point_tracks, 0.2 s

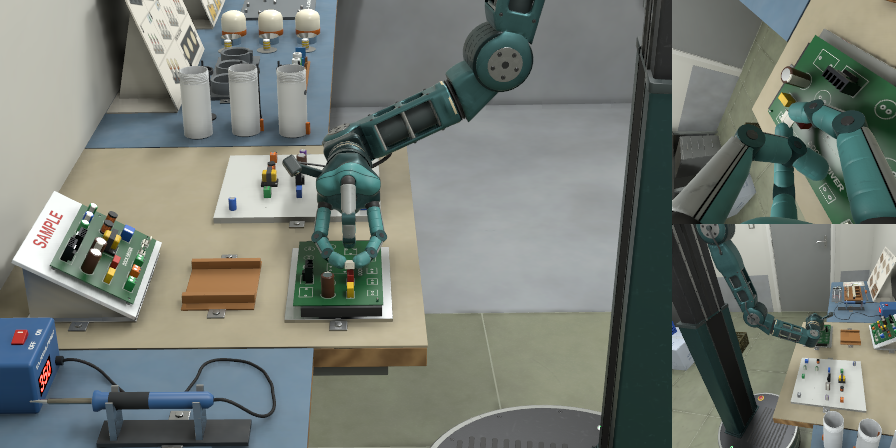R 18 43 1527, 1 85 -53, 2 53 84, 21, tips 0 28 107, 12 7 152, -12 7 152. Base. Camera 749, -2 -90 -43
0: (347.3, 181.7, 1.591)
1: (348.1, 246.5, 1.510)
2: (348.5, 261.9, 1.545)
3: (0.000, 0.028, 0.107)
4: (0.012, 0.007, 0.152)
5: (-0.012, 0.007, 0.152)
base: (0.000, 0.000, 0.000)

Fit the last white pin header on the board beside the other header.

0: (347.3, 176.1, 1.588)
1: (348.1, 241.1, 1.507)
2: (348.4, 256.0, 1.540)
4: (0.011, 0.006, 0.151)
5: (-0.011, 0.006, 0.151)
